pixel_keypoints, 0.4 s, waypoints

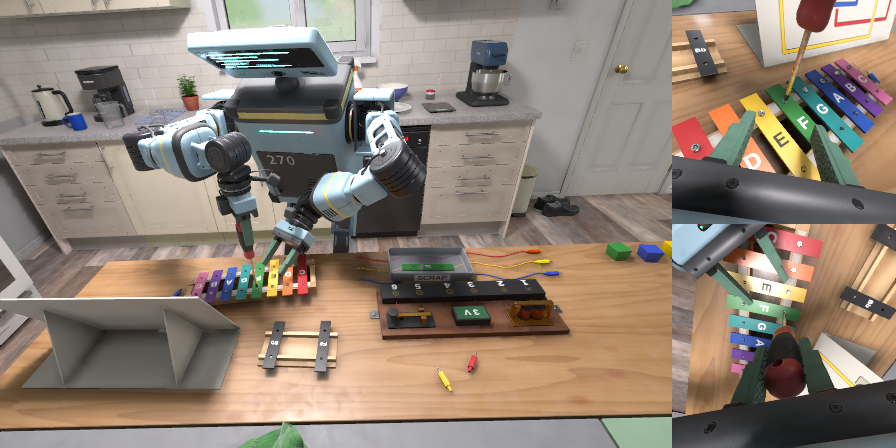R -215 29 793, 3 85 52, 52 43 -73, 32. L -169 113 903, -50 83 -25, -77 -30 56, 60. Base. Camera 637, -5 -85 -53

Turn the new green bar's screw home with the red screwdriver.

R400452497412516486407522514 L461506500 B500500500
